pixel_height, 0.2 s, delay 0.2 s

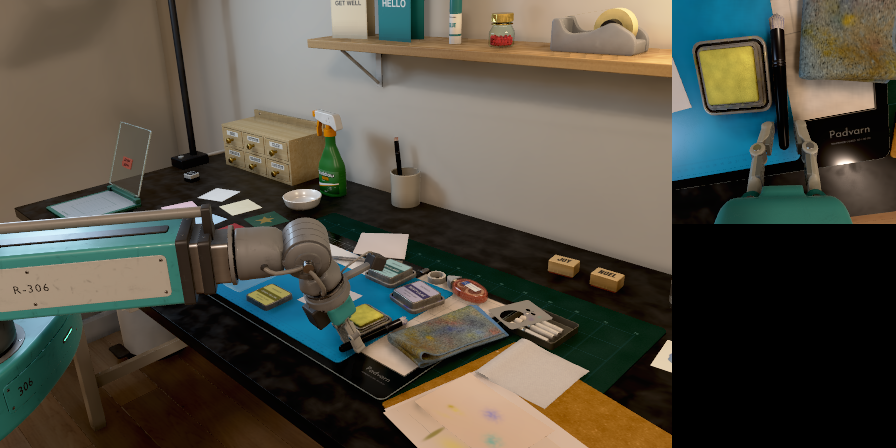R -3 546 838, 29 93 21, 57 1 -82, 21. Camera 570, -2 38 92, 100 5 0

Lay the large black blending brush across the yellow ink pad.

R351340023500500500490
